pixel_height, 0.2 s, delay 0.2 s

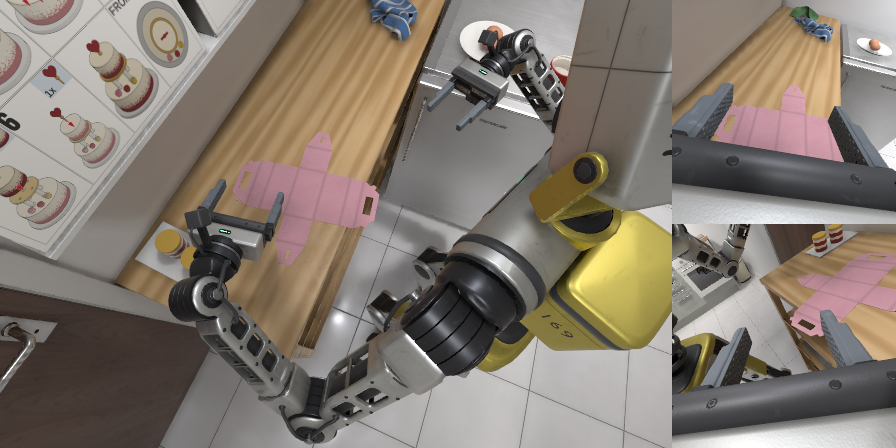R 242 557 486, -71 26 -65, -64 14 76, 71. L -154 518 272, 18 28 94, 98 7 -21, 98. Base. Camera 752, 0 93 38, 100 0 0

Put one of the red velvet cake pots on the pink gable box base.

R419137151517470497483 L223224179485470496495 B500500500
